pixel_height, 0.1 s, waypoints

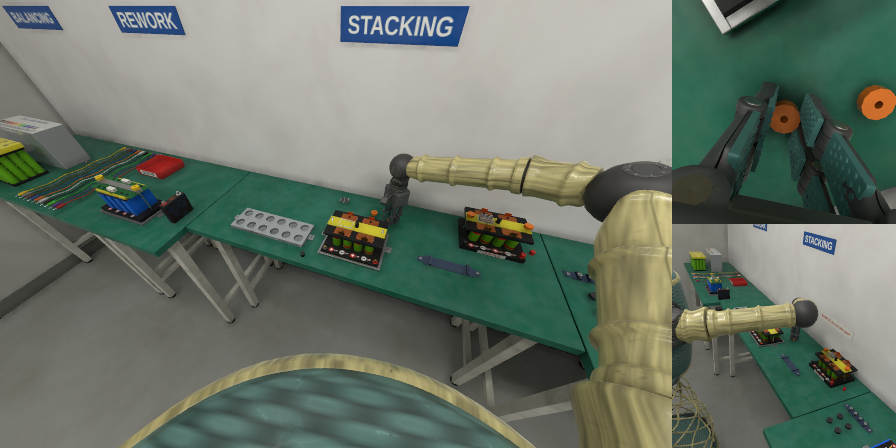R 223 617 665, 0 100 0, -43 0 90, 22. Camera 643, 0 70 71, 100 0 0

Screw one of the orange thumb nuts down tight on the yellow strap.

R391214043500501501495
